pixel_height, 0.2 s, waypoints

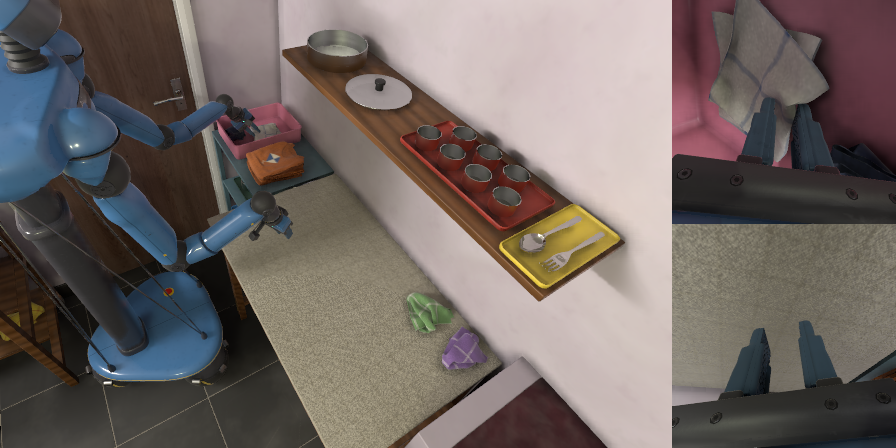R -105 1049 882, 23 93 29, -84 4 54, 30. L -304 1111 1547, 47 83 30, -70 56 -45, 20. Base. Camera 1147, 5 75 66, 100 -7 0

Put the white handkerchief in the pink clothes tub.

L253129046500500500500 B500500500
